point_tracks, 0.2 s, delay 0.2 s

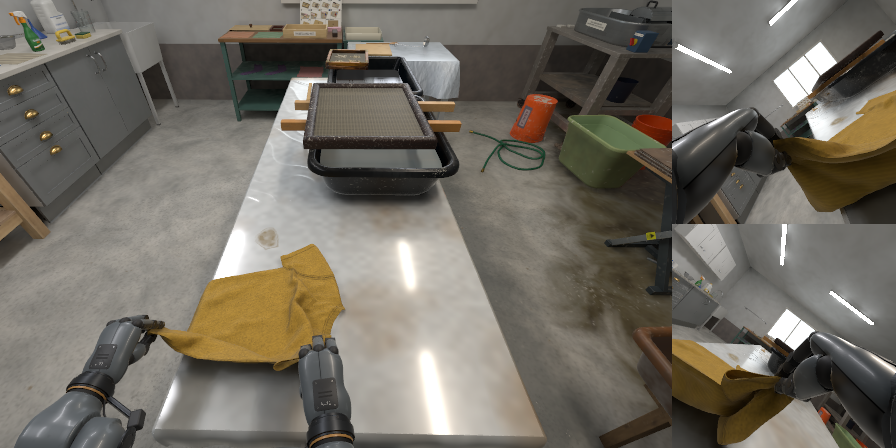R -43 238 556, -9 6 99, -9 -99 5, 0, tips 16 41 124, 24 53 125, 6 51 126, -13 48 121. L -379 223 639, 2 10 99, 1 99 -10, 0, tips 16 -46 122, 24 -56 126, 6 -45 124, -13 -47 121. Base. Head 0 42. Camera 1422, 0 -74 -67
0: (313.1, 384.7, 0.437)
1: (312.1, 359.2, 0.556)
2: (311.1, 348.1, 0.557)
3: (0.016, 0.041, 0.124)
4: (0.024, 0.053, 0.125)
5: (0.006, 0.051, 0.126)
6: (-0.013, 0.048, 0.121)
10: (110.6, 346.9, 0.520)
11: (153.4, 334.5, 0.638)
12: (153.9, 324.7, 0.640)
13: (0.016, -0.046, 0.122)
14: (0.024, -0.056, 0.126)
15: (0.006, -0.045, 0.124)
16: (-0.013, -0.047, 0.121)
base: (0.000, 0.000, 0.000)
head: (0.001, 0.734)

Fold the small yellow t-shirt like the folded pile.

0: (311.8, 424.8, 0.431)
1: (311.1, 390.5, 0.550)
2: (310.2, 379.2, 0.551)
3: (0.023, 0.081, 0.102)
4: (0.022, 0.030, 0.114)
5: (0.006, 0.036, 0.118)
6: (-0.012, 0.048, 0.120)
10: (110.2, 369.7, 0.519)
11: (153.1, 353.1, 0.637)
12: (153.6, 343.2, 0.639)
13: (0.023, -0.080, 0.102)
14: (0.022, -0.028, 0.114)
15: (0.006, -0.036, 0.118)
16: (-0.012, -0.047, 0.121)
